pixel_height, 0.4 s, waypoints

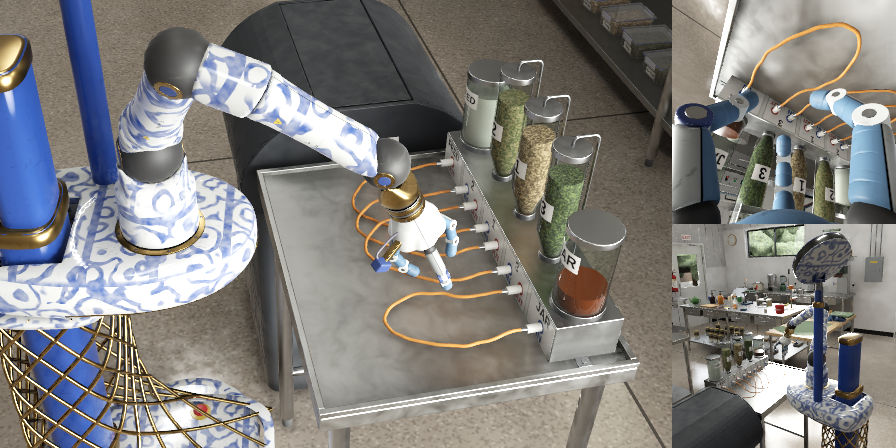R 179 1026 1141, 38 92 13, -31 -1 95, 60, tips 0 -38 147, 33 19 146, -33 19 147. Base. Camera 1205, 1 63 77, 100 -2 0

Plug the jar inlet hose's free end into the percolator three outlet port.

done
